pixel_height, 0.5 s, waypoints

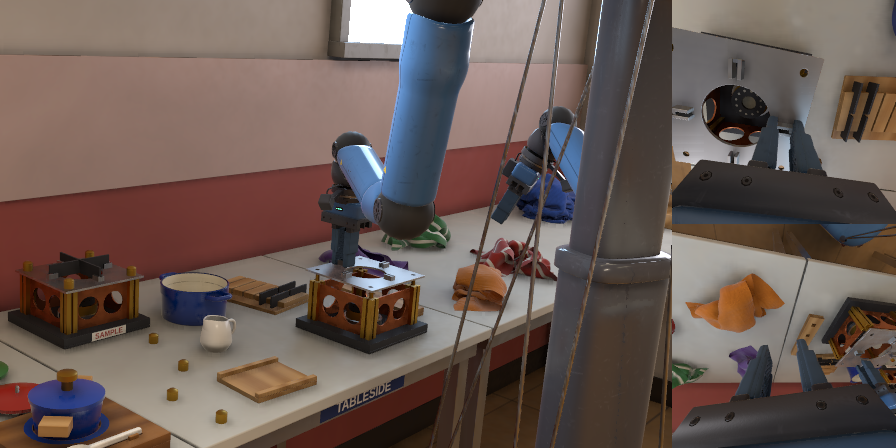R 381 384 1847, -39 91 15, -35 0 -94, 34. L 49 477 1736, 0 100 0, -76 0 65, 19. Base. Camera 613, 2 23 97, 100 -7 0

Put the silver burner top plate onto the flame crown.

R500213229500500500500 L343263127499500498481 B500500500
